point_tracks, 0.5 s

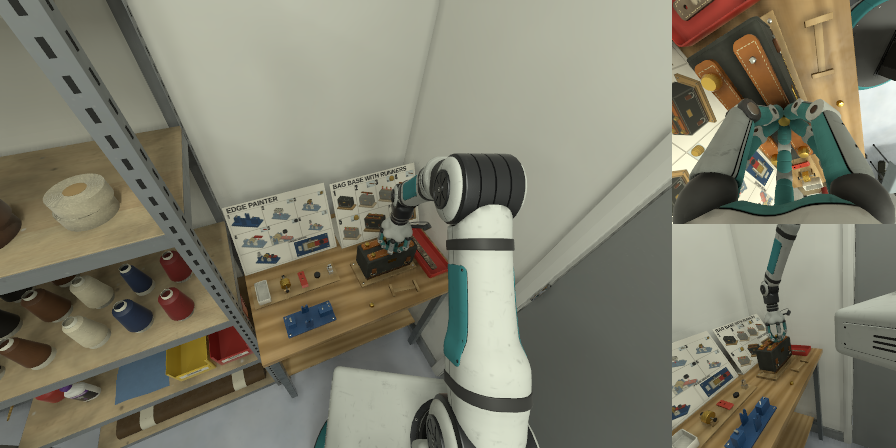R 205 84 978, 0 67 75, -84 40 -37, 14, tips 0 -15 146, 14 -6 146, 9 12 145, -8 12 146, -14 -4 145. Base. Camera 953, 0 -67 -75
0: (396.7, 224.3, 0.889)
1: (394.4, 243.9, 0.984)
2: (387.4, 248.0, 0.972)
3: (0.000, -0.015, 0.146)
4: (0.014, -0.006, 0.146)
5: (0.009, 0.012, 0.145)
6: (-0.008, 0.012, 0.146)
7: (-0.014, -0.004, 0.145)
base: (0.000, 0.000, 0.000)

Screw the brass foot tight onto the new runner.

0: (396.7, 224.2, 0.888)
1: (393.7, 246.9, 0.975)
2: (388.4, 244.9, 0.981)
3: (0.000, -0.011, 0.144)
4: (0.009, -0.001, 0.143)
5: (0.006, 0.008, 0.143)
6: (-0.006, 0.007, 0.144)
7: (-0.009, -0.004, 0.143)
